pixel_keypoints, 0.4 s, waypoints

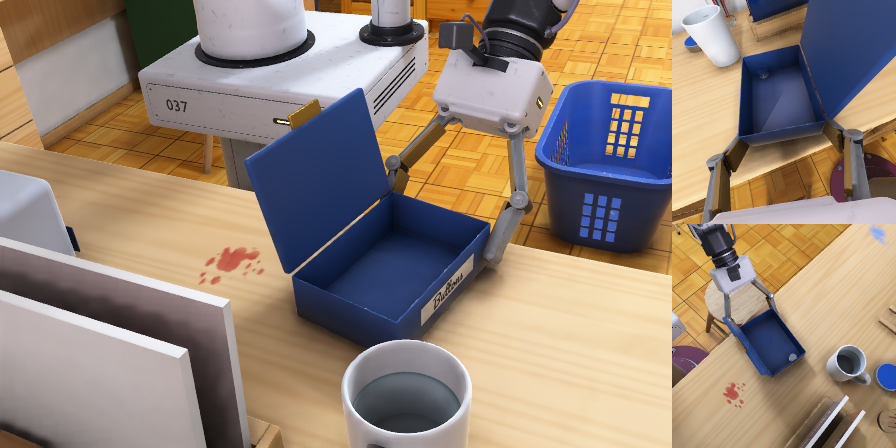R 100 7 688, -38 92 -6, -80 -29 53, 109. Camera 427, -8 -82 -57

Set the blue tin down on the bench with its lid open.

R645335490654530495551477485
